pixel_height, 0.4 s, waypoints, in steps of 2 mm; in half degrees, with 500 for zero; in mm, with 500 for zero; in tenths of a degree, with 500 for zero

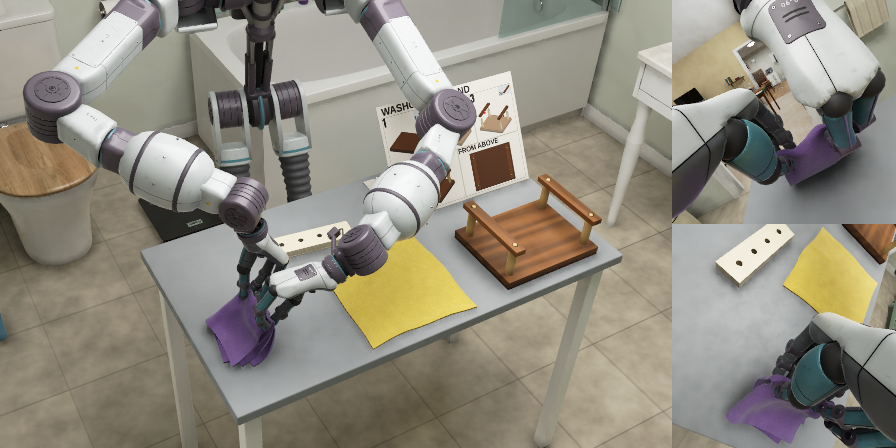R -155 1327 1355, -35 90 -27, 80 44 42, 3, tips 20 43 153, 33 66 154, 9 66 154. L -110 1330 1276, -42 90 -13, 79 44 43, 3, tips 23 -45 153, 35 -68 155, 10 -70 154. Base. Camera 2221, 2 64 77, 100 -2 0

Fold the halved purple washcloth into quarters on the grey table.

R276291432503499495497t505529489i498488495m499488494 L295318430503501495497t501475491i496515494m499511495 B500500500
